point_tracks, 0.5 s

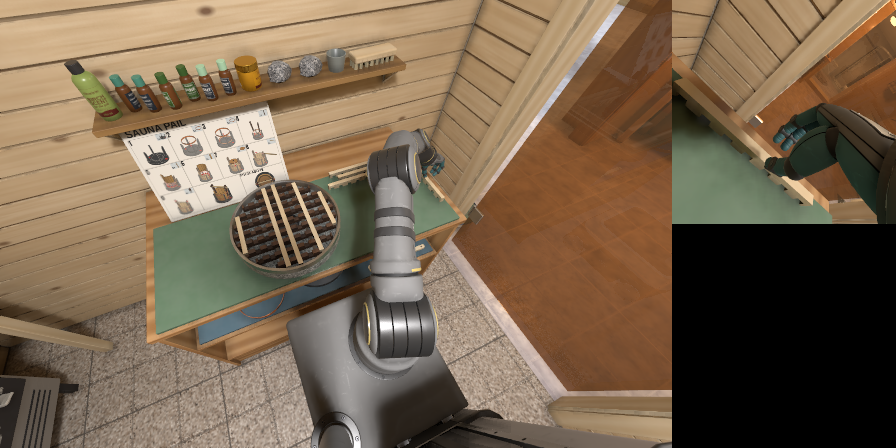R 333 -180 914, 7 53 85, 92 -36 15, 19, tips 13 24 105, 20 56 105, 5 56 105. Base. Head -22 56. Camera 721, 0 -55 -83
0: (437.5, 146.2, 0.812)
1: (423.6, 174.3, 0.911)
2: (433.2, 170.7, 0.917)
3: (0.013, 0.024, 0.105)
4: (0.020, 0.056, 0.105)
5: (0.005, 0.056, 0.105)
base: (0.000, 0.000, 0.000)
head: (-0.383, 0.983)

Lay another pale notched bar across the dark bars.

0: (435.3, 151.5, 0.831)
1: (421.7, 178.6, 0.929)
2: (431.0, 175.1, 0.935)
3: (0.013, 0.023, 0.105)
